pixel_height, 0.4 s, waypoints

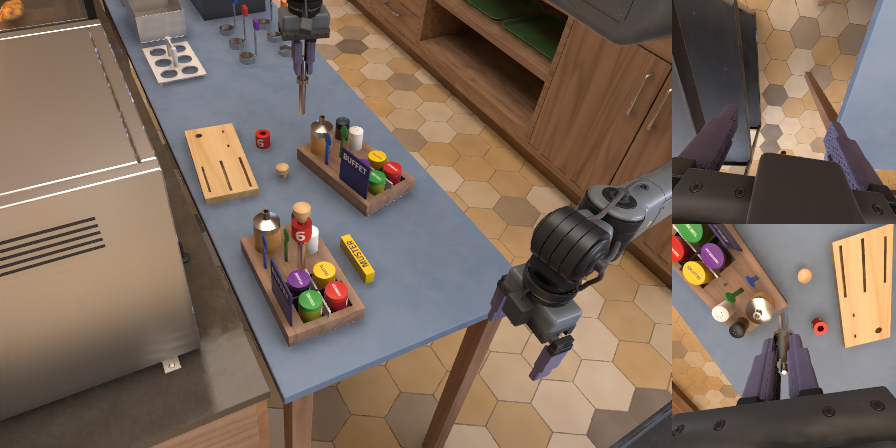R -39 597 1048, -1 100 0, -97 -1 -26, 14. L 299 672 440, 0 100 0, -38 0 92, 94. Base. Camera 851, 4 71 70, 100 -5 0

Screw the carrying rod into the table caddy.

R352079245500483499486 L518340179 B500500500
